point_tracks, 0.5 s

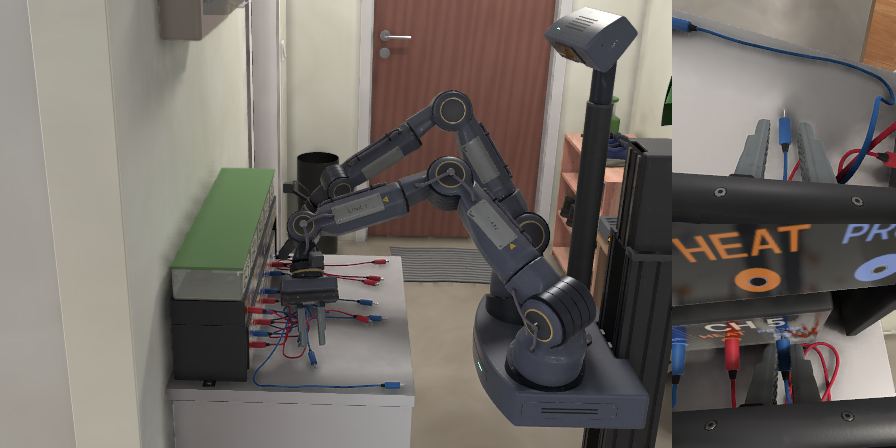R -127 71 2089, -58 75 31, 4 -35 93, 11. L -45 227 1684, 9 97 -23, -98 5 -17, 24. Base. Camera 858, 1 -93 -36
0: (311.3, 214.9, 2.052)
1: (282.3, 254.5, 2.075)
2: (283.6, 249.6, 2.104)
10: (307.0, 278.6, 1.712)
11: (300.8, 339.6, 1.680)
12: (323.1, 338.0, 1.688)
base: (0.000, 0.000, 0.000)

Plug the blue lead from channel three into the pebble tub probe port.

0: (306.7, 214.4, 2.052)
1: (277.9, 253.2, 2.079)
2: (278.7, 250.0, 2.098)
10: (307.1, 278.6, 1.712)
11: (300.9, 339.6, 1.680)
12: (323.2, 338.0, 1.688)
